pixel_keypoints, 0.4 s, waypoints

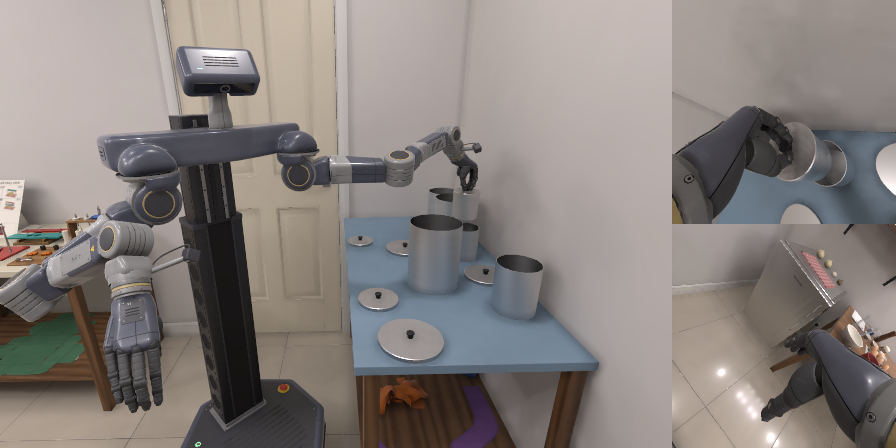R -307 255 606, 2 94 33, 40 29 -87, 96, tips 15 -12 123, 21 106 124, 4 106 125, -13 107 122, -28 104 102. L 502 -140 1369, 5 94 35, -81 24 -53, 11, tips 14 -36 123, 24 -62 125, 6 -62 125, -10 -43 56, -22 -42 51. Base. Camera 1378, -3 -94 -33

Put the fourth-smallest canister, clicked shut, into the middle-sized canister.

R304633499321692499318760499t500500500 L630403510626449512629448508t501485494i499508497m500508497r500500500l500500500 B500500500
